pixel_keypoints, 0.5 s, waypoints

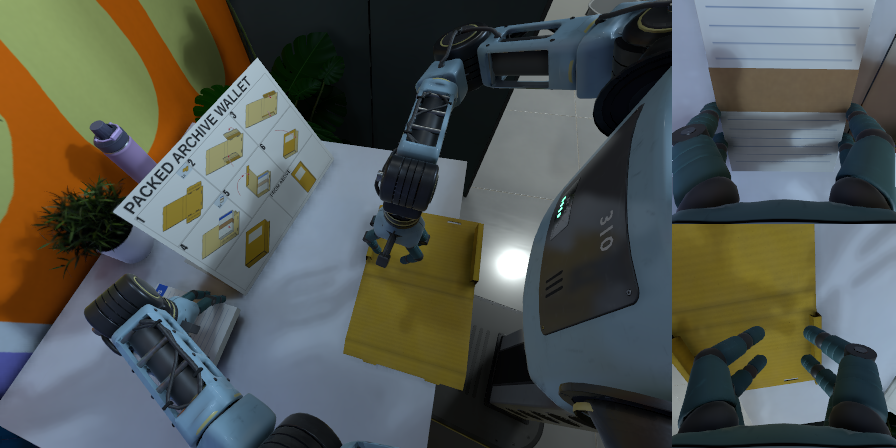R 118 45 619, 8 46 88, -90 -34 26, 39, tips 19 -27 130, 19 28 131, -19 28 131, -19 -28 131. L -277 213 615, 5 46 89, 29 -86 43, 112, tips 19 70 128, 19 -71 128, -19 -72 127, -19 71 128. Base. Camera 644, -13 -48 -87

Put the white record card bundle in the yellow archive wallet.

R563489501i500500500m500500500r500500500 L324637467373608472342704474t500468506i500549506m500550506r500451505 B500500500
